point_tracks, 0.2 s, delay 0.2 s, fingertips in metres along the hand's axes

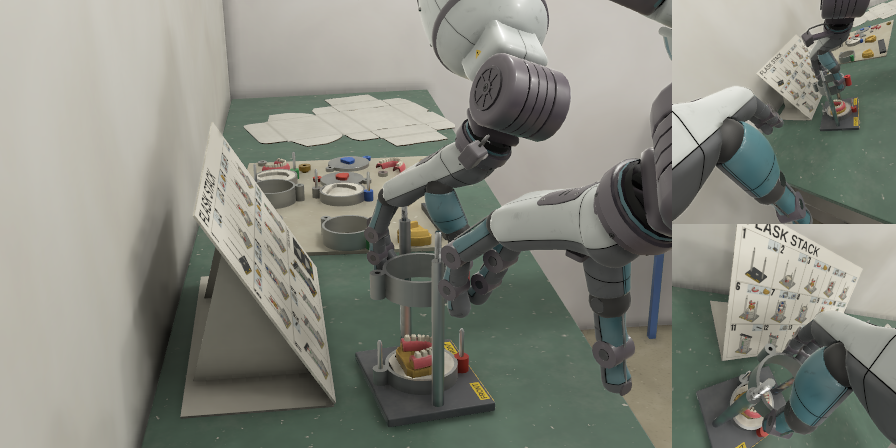R 103 55 1112, 5 93 37, -79 -19 58, 83, tips 21 7 153, 30 110 155, 6 110 155. L 168 87 750, 0 83 56, 70 40 -60, 119, tips 22 14 152, 30 -130 154, 6 -130 154. Base. Camera 620, -4 -93 -36
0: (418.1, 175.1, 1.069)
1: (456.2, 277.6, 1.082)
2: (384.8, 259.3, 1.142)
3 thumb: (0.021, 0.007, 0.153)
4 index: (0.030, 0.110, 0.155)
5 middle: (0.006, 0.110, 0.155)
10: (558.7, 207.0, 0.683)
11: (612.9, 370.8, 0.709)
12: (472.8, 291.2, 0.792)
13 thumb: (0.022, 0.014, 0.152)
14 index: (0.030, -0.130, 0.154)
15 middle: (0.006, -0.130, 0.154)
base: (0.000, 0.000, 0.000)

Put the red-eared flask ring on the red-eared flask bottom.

0: (419.0, 215.2, 1.087)
1: (451.0, 314.2, 1.105)
2: (390.6, 297.0, 1.157)
3 thumb: (0.023, 0.042, 0.150)
4 index: (0.030, 0.087, 0.154)
5 middle: (0.006, 0.097, 0.153)
10: (559.0, 206.6, 0.683)
11: (613.1, 370.4, 0.709)
12: (473.1, 290.8, 0.792)
